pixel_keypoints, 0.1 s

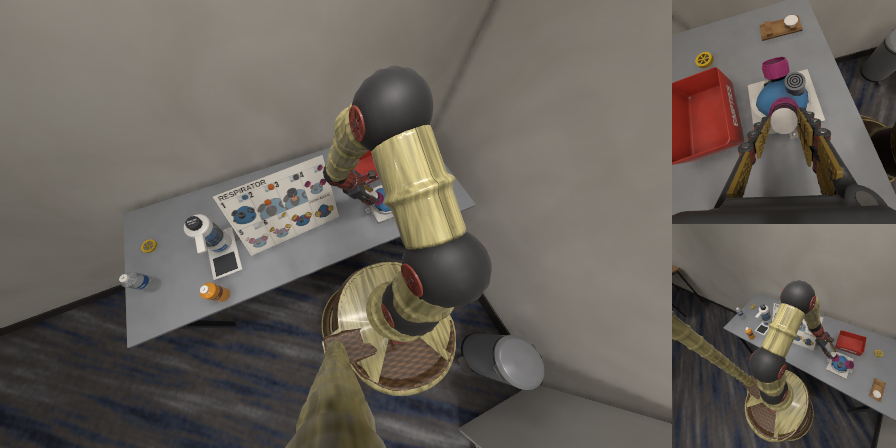R 149 -121 949, 54 16 83, 21 93 -31, 44. Base. Camera 935, 0 -41 -91

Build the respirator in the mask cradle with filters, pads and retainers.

R521443501533448499536464503 B500500500
